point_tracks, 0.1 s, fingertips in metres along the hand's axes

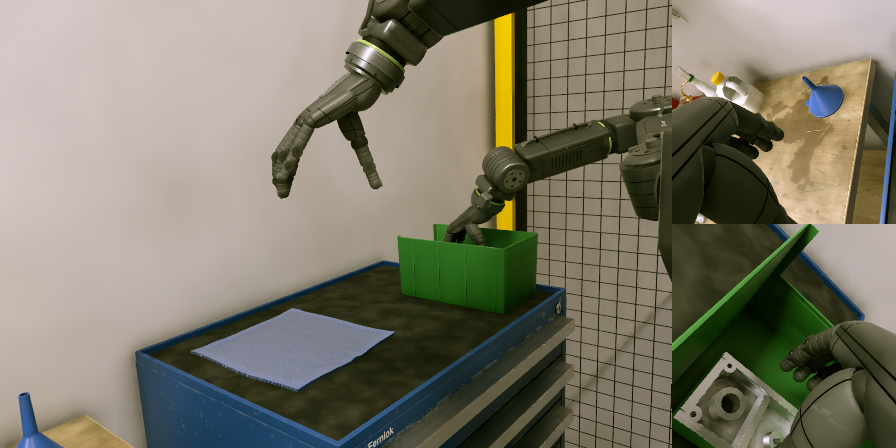R 262 75 1133, 13 98 12, -72 2 69, 71, tips 12 -2 104, 18 82 106, 3 82 105, -11 81 102, -23 81 89. L -7 -44 615, 7 98 18, 100 -7 4, 81, tips 13 10 103, 18 -89 104, 3 -90 105, -11 -90 102, -24 -88 86. Camera 371, -6 -98 -19
0: (458.8, 201.3, 1.119)
1: (486.0, 261.1, 1.101)
2: (445.8, 259.8, 1.164)
3 thumb: (0.012, -0.002, 0.104)
4 index: (0.018, 0.082, 0.106)
5 middle: (0.003, 0.082, 0.105)
6 ring: (-0.011, 0.081, 0.102)
7 little: (-0.023, 0.081, 0.089)
10: (321.0, 68.8, 0.593)
11: (374.7, 179.1, 0.616)
12: (282.5, 185.7, 0.613)
13 thumb: (0.013, 0.010, 0.103)
14 index: (0.018, -0.089, 0.104)
15 middle: (0.003, -0.090, 0.105)
16 ring: (-0.011, -0.090, 0.102)
17 little: (-0.024, -0.088, 0.086)

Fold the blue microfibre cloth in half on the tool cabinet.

0: (457.6, 167.1, 1.105)
1: (485.8, 227.0, 1.087)
2: (444.1, 227.7, 1.151)
3 thumb: (0.013, -0.003, 0.104)
4 index: (0.018, 0.082, 0.105)
5 middle: (0.003, 0.083, 0.105)
6 ring: (-0.010, 0.082, 0.102)
7 little: (-0.023, 0.082, 0.088)
10: (321.3, 68.5, 0.592)
11: (374.8, 179.1, 0.616)
12: (282.6, 185.5, 0.613)
